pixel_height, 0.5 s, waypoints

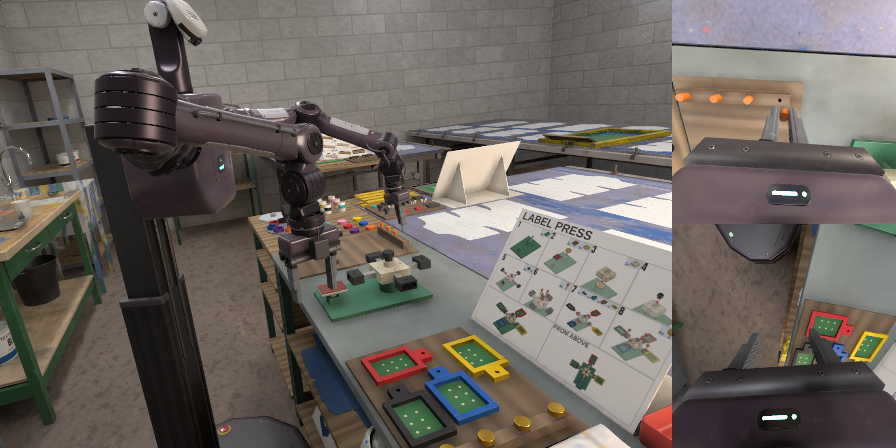R -75 364 761, 0 100 0, 82 0 57, 70. L 196 460 1460, 14 99 5, 30 0 -95, 13. Base. Camera 575, -3 29 96, 100 9 0

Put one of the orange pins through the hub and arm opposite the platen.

R314289211 L399224154500500501494 B500500500
